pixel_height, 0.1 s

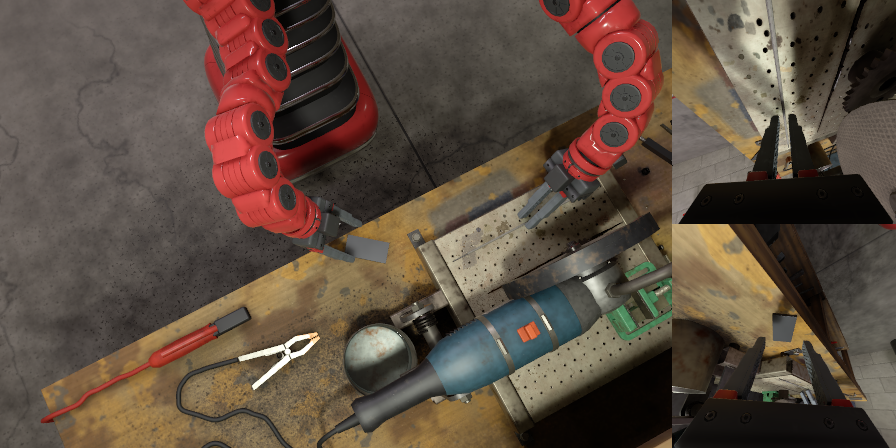R 30 1054 159, 56 82 -12, 21 0 98, 54. L 346 1035 198, -35 82 -45, 44 -27 -85, 12. Camera 1111, 0 98 18, 100 0 0

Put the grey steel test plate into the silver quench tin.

R351240053 L529216080
